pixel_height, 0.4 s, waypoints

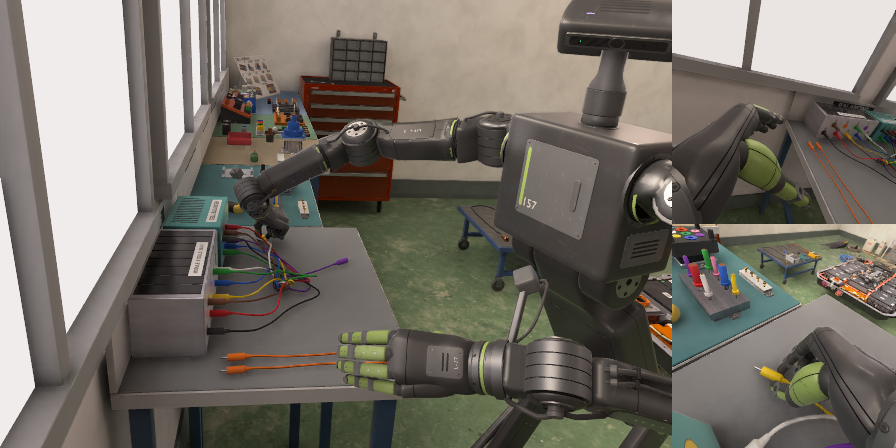R -160 587 1398, -28 89 36, 80 0 61, 4, tips 16 32 125, 16 58 126, 6 43 74, -10 40 66, -21 39 60. L 91 411 620, -34 53 77, 94 23 26, 96, tips 15 12 123, 21 -106 124, 4 -106 125, -13 -107 122, -28 -104 102. Base. Camera 602, 2 36 93, 100 -6 0

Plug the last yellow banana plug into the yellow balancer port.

R264234018500500499497t500517495i503485495m500500497r500500498l500500498 L385347191 B500500500
